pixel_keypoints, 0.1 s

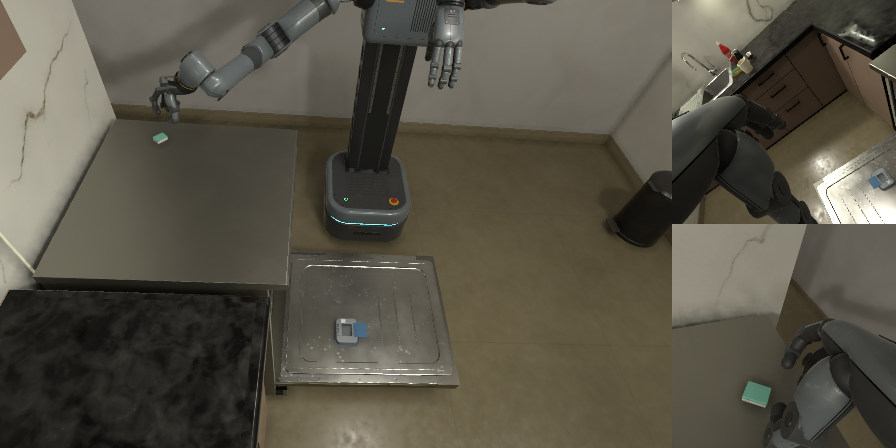R -512 -318 1253, -29 80 53, -69 -56 46, 23, tips 17 19 108, 26 74 109, 6 44 75, -13 40 67. L 234 -376 1010, -9 64 76, -2 -77 64, 96, tips 17 13 122, 29 -106 123, 6 -107 125, -18 -107 121. Camera 1720, 9 -64 -76

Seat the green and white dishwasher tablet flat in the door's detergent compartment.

R332285501331347502326338500t500500500i500500500m500500500r500500500 L609192500
